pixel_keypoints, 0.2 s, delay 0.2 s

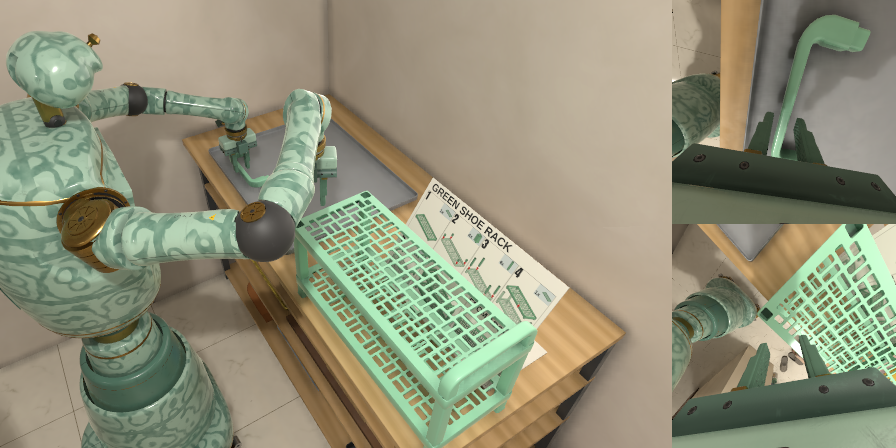R -55 -53 1085, 0 74 67, 100 -3 4, 42. L -314 -192 1685, 0 73 68, 85 -36 39, 30. Base. Camera 1825, -1 -73 -68

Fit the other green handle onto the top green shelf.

R472392500 L402375509 B500500500
